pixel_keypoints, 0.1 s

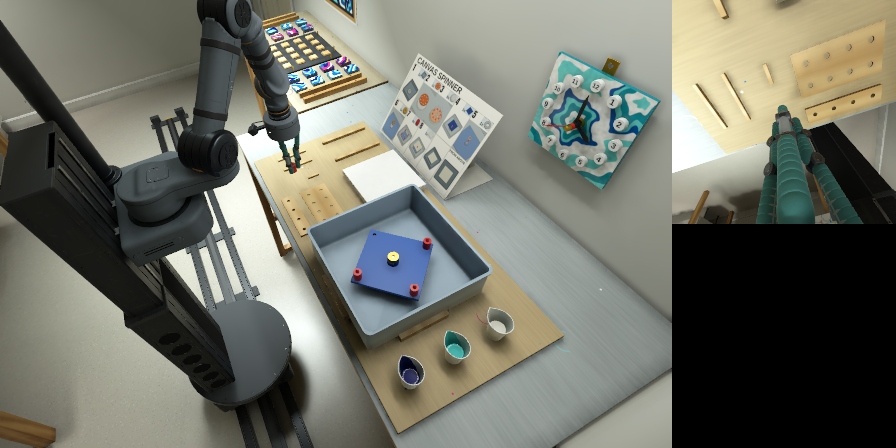R -142 -189 1231, 9 63 77, 76 46 -46, 20. Base. Camera 1737, -9 -63 -77

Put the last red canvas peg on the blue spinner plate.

R458369463461412464467418467 B500500500
